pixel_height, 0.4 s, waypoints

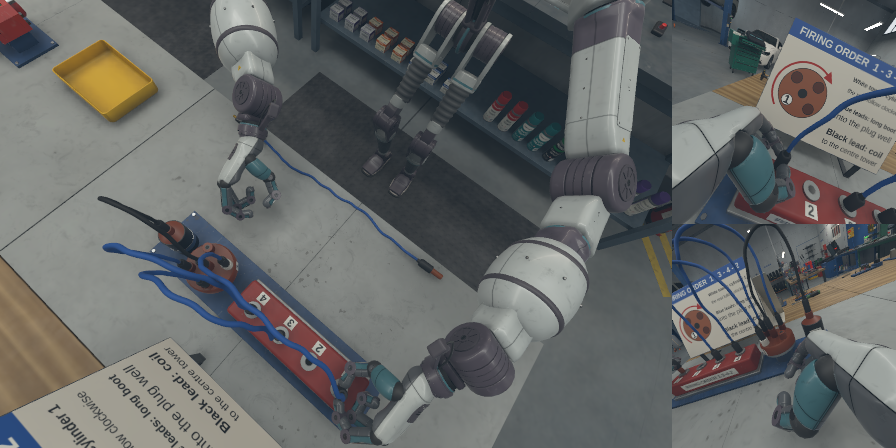R -124 658 258, 44 59 -68, -84 0 -54, 13, tips 24 34 134, 26 82 135, 9 54 93. L 53 615 -106, -78 58 21, 24 -3 97, 6, tips 25 -39 133, 27 -75 135, 9 -56 78. Base. Camera 719, 8 94 33, 100 -8 0

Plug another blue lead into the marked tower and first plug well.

R259211061t500501499m500500500 L336389086500500500494t501490496i502511495m500500501 B500501500
